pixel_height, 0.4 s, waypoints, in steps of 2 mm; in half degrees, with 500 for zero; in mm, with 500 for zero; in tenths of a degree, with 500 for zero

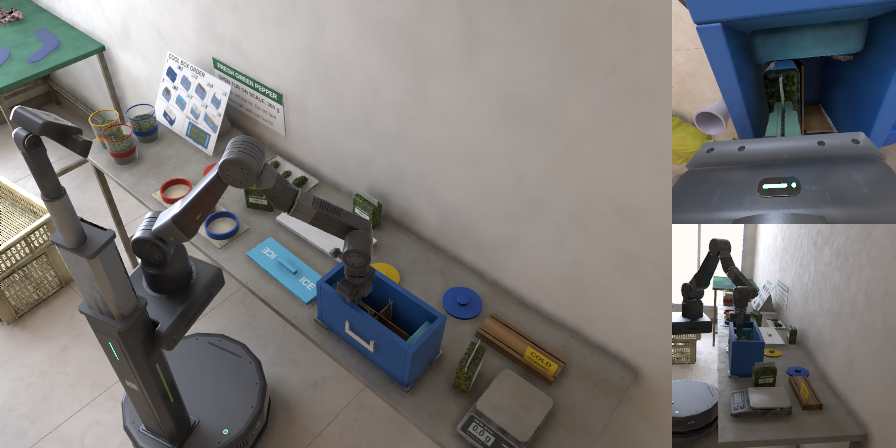R 51 1316 986, 0 100 0, 68 0 73, 3. Base. Camera 2261, 0 71 70, 100 0 0

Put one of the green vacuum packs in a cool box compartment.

R355302472500500500515 B500500500
